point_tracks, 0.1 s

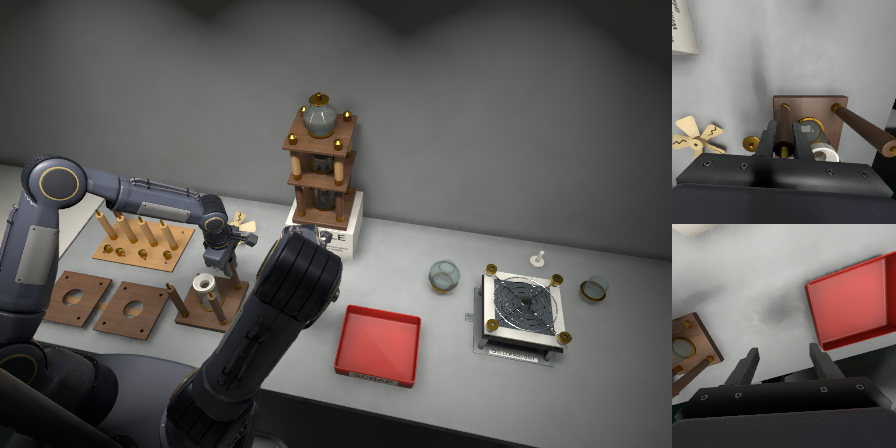R -65 178 1037, 2 64 77, 90 32 -29, 72. L -285 119 1176, 2 64 76, -29 74 -61, 21. Base. Camera 1887, -2 -64 -77
0: (304.1, 269.8, 0.944)
1: (291.1, 290.7, 1.050)
2: (325.1, 305.0, 1.023)
10: (219.6, 239.7, 1.084)
11: (226.2, 273.1, 1.163)
12: (233.0, 260.9, 1.188)
base: (0.000, 0.000, 0.000)

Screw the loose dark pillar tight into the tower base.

0: (304.2, 269.8, 0.944)
1: (291.2, 290.7, 1.050)
2: (325.2, 305.0, 1.023)
10: (220.4, 239.3, 1.084)
11: (227.2, 268.9, 1.172)
12: (233.3, 264.5, 1.180)
